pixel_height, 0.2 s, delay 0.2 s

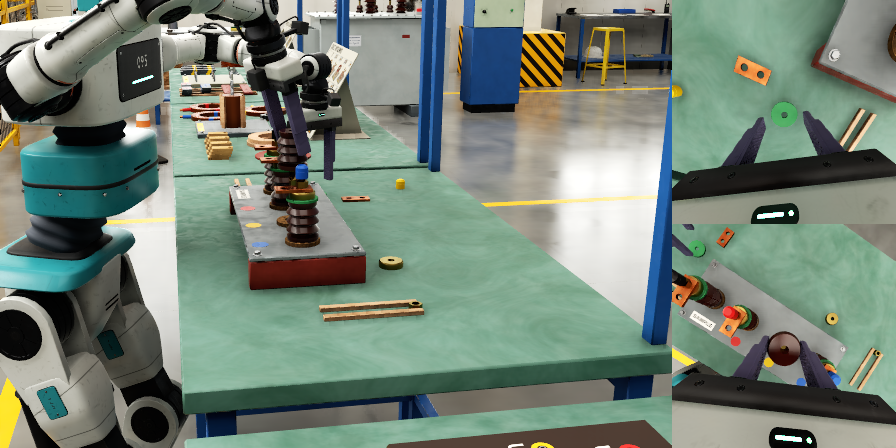R -77 323 1599, 23 96 17, 58 0 -82, 55. L -48 487 2028, 0 100 0, -76 0 -65, 71. Base. Camera 532, 0 28 96, 100 0 0

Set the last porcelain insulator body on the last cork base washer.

R293181138500500500492 L314181032 B500500500
